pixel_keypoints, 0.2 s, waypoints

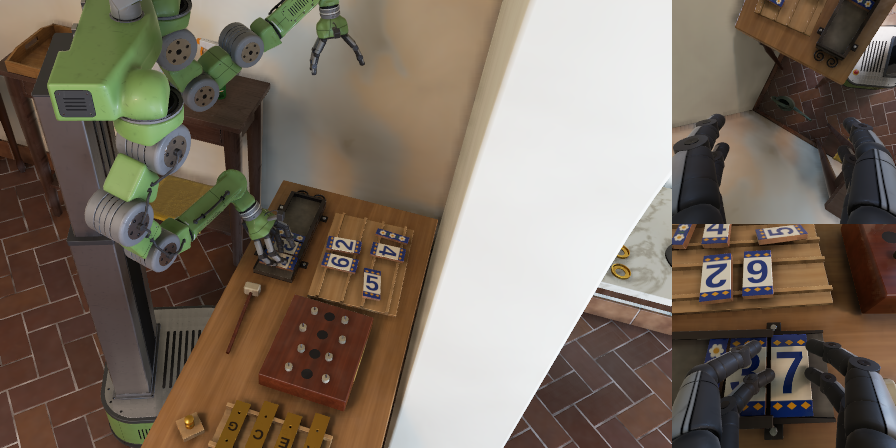R -151 82 1819, 49 72 48, -28 66 -70, 49, tips 18 -32 147, 18 32 147, -18 32 147, -18 -19 145. L 3 -486 1952, 13 79 60, -98 21 -7, 126, tips 18 74 147, 18 -74 147, -18 -74 147, -18 74 147. Base. Camera 2209, 8 -70 -71

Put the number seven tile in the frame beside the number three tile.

R427486511454518512445545509t500500500i500501500m500478494r500518493 L495203500477267500523253500 B500500500
